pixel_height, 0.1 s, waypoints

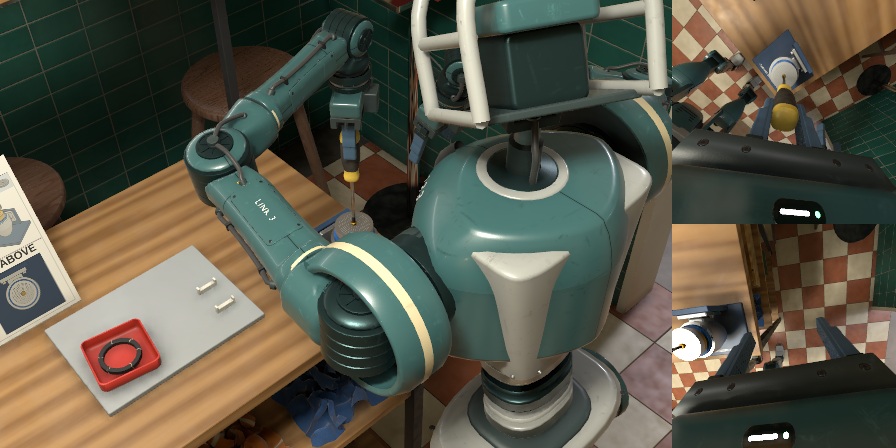R 130 982 1240, -20 96 19, 70 1 72, 86. L -17 862 1094, -1 100 0, 14 0 99, 29. Base. Camera 1172, -3 69 72, 100 5 0

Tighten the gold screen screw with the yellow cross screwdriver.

R431143189500500500500 L350146307500601500471 B501499500
